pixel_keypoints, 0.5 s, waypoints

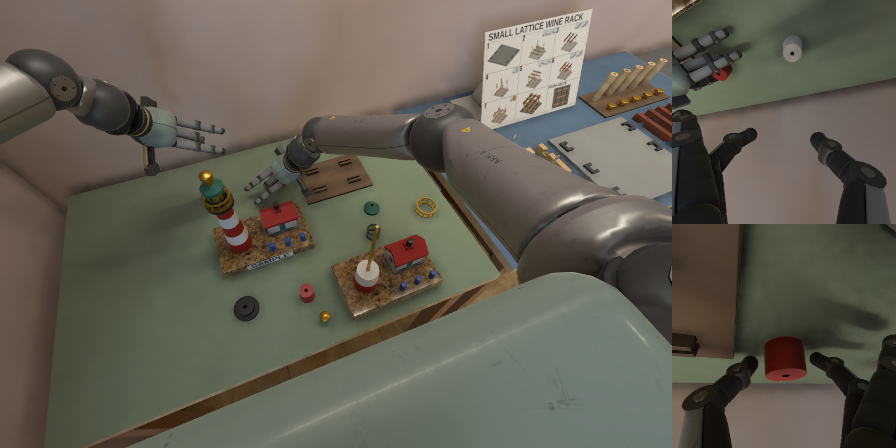R -172 -141 928, -42 13 90, -70 58 -42, 59, tips 0 -39 145, 23 103 129, 0 38 146, -23 102 130. L -361 -193 716, 4 -3 100, -100 -2 4, 61, tips 0 40 145, 23 -98 133, 0 -39 147, -23 -95 135. Base. Head -21 57. Camera 1531, 0 -54 -84

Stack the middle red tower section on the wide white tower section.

R454411500451421496434438504t500508500i500500501m500491500r500502499 L312353500329375500360375500t500500500i500496496m500500500r500496496 B500500500
